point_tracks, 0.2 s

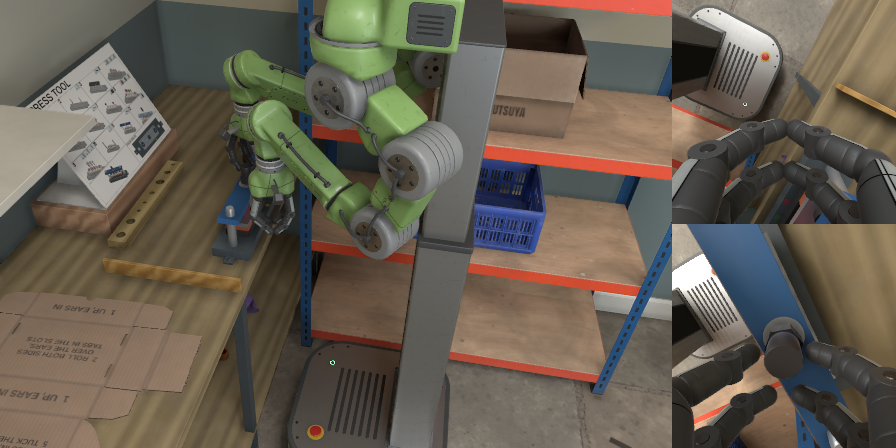R -212 -144 1515, -3 79 61, -81 -38 45, 33, tips 18 -25 146, 18 24 146, -18 13 146, -18 -14 146. L -138 0 1330, -3 79 62, -97 12 -21, 0, tips 18 8 145, 18 -5 146, -18 -6 146, -18 7 146. Base. Camera 985, 3 -79 -62
0: (247.2, 122.3, 1.441)
1: (258.0, 168.8, 1.503)
2: (242.2, 161.7, 1.526)
3: (0.018, -0.025, 0.146)
4: (0.018, 0.024, 0.146)
5: (-0.018, 0.013, 0.146)
6: (-0.018, -0.014, 0.146)
10: (270.2, 177.3, 1.256)
11: (267.5, 223.6, 1.328)
12: (276.6, 222.5, 1.332)
13: (0.018, 0.008, 0.145)
14: (0.018, -0.005, 0.146)
15: (-0.018, -0.006, 0.146)
16: (-0.018, 0.007, 0.146)
base: (0.000, 0.000, 0.000)

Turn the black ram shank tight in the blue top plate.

0: (243.9, 121.7, 1.443)
1: (256.4, 165.6, 1.515)
2: (236.7, 163.5, 1.519)
3: (0.018, -0.024, 0.146)
4: (0.018, 0.023, 0.146)
5: (-0.018, 0.022, 0.146)
6: (-0.018, -0.023, 0.146)
10: (270.1, 177.3, 1.256)
11: (267.4, 223.6, 1.328)
12: (276.5, 222.5, 1.332)
13: (0.018, 0.005, 0.144)
14: (0.018, -0.001, 0.144)
15: (-0.018, -0.002, 0.144)
16: (-0.018, 0.003, 0.144)
